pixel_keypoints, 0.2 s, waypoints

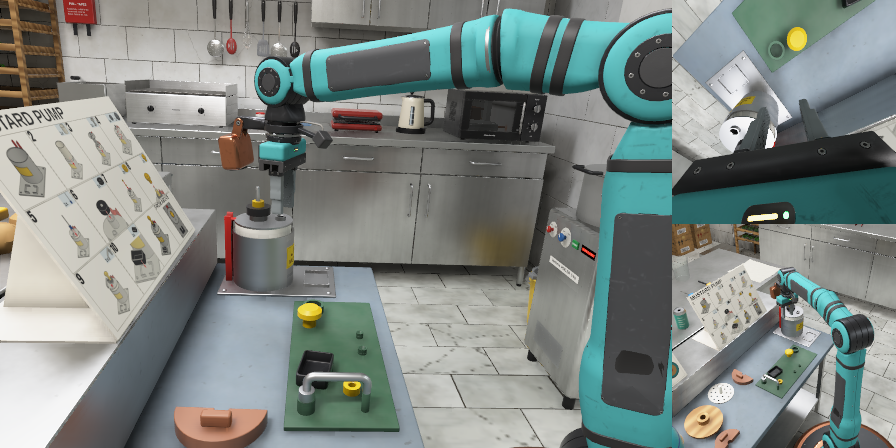R -101 -38 896, -5 95 31, -30 28 -91, 42. Camera 469, 5 -95 -31

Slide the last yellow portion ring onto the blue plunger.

R462400437469492439452505439
